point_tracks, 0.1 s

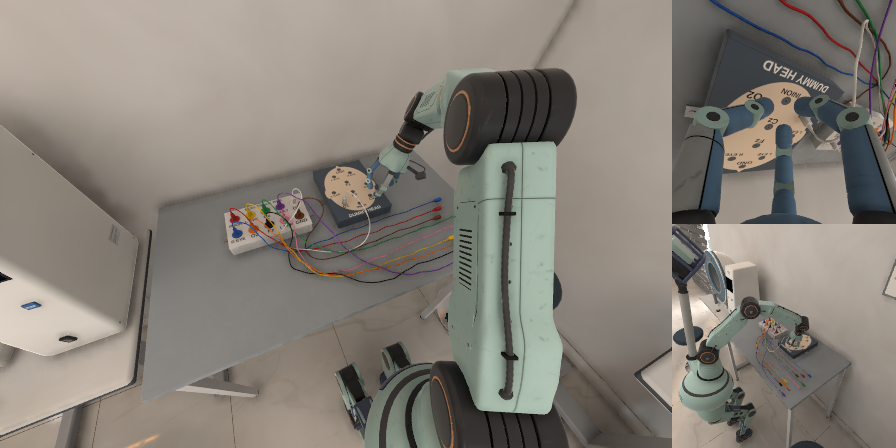R 131 -112 748, -35 68 64, -86 4 -51, 24, tips 0 -20 147, 17 10 147, -18 10 147. Base. Head -22 52. Camera 629, 0 -61 -79
0: (395.2, 155.9, 0.671)
1: (381.0, 188.4, 0.759)
2: (370.4, 187.8, 0.737)
3: (0.000, -0.020, 0.147)
4: (0.017, 0.010, 0.147)
5: (-0.018, 0.010, 0.147)
base: (0.000, 0.000, 0.000)
head: (-0.382, 0.908)

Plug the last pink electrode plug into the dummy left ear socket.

0: (402.7, 156.9, 0.658)
1: (392.5, 189.0, 0.752)
2: (381.2, 190.2, 0.734)
